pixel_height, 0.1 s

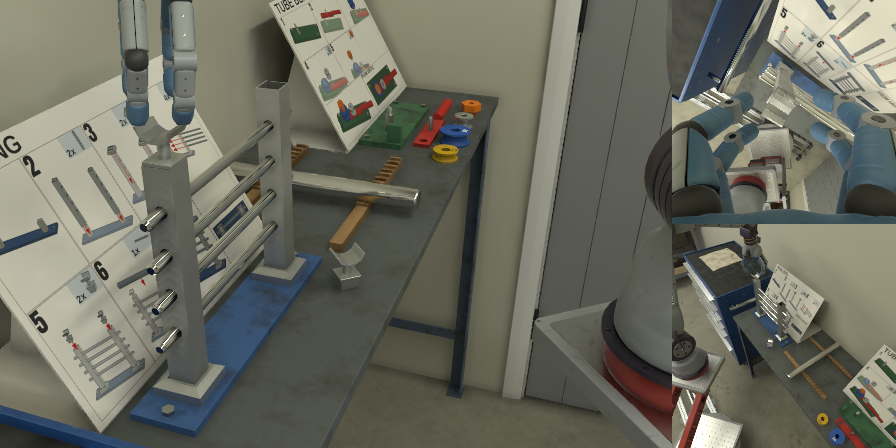R -157 207 624, -8 100 -1, -28 -1 96, 56, tips 18 -36 147, 18 36 147, -18 36 146, -18 -36 146. Base. Camera 539, 0 47 88, 100 0 0

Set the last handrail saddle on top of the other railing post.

R192093329501498500491t500505500i500496500m500495500r500504500 B500500500
